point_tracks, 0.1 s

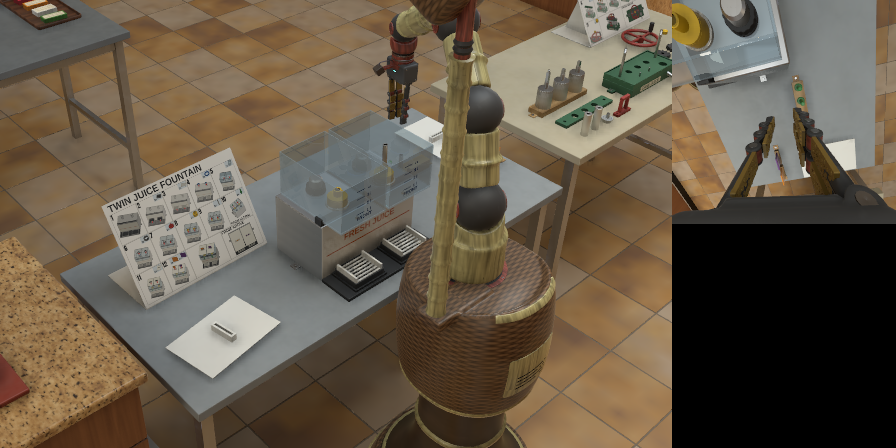R 188 -325 2612, -1 80 60, -52 -51 68, 30. Base. Camera 1616, 1 -79 -61
0: (400.5, 77.2, 2.540)
1: (403.1, 117.3, 2.595)
2: (393.5, 110.0, 2.629)
base: (0.000, 0.000, 0.000)

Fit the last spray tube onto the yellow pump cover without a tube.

0: (402.3, 84.8, 2.598)
1: (404.5, 123.7, 2.654)
2: (395.7, 116.2, 2.688)
